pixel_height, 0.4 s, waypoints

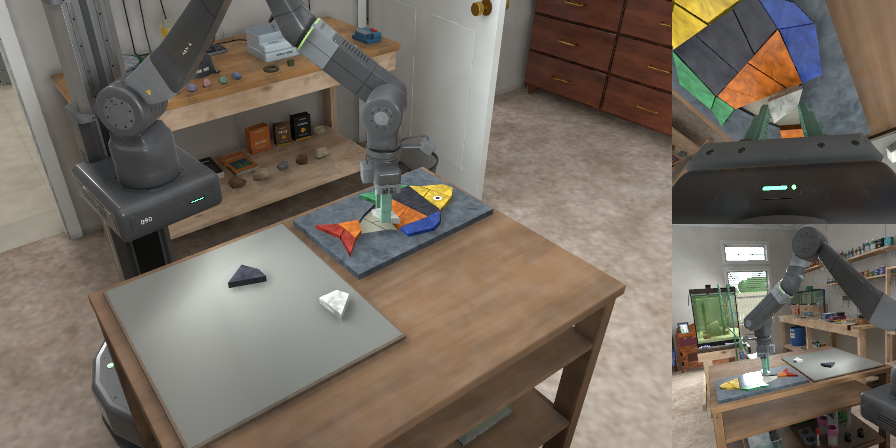R 76 671 1033, 0 100 1, 13 1 -99, 41. Base. Camera 719, -2 56 83, 100 3 0

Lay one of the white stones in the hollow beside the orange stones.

R381209048500500500490 B500500500
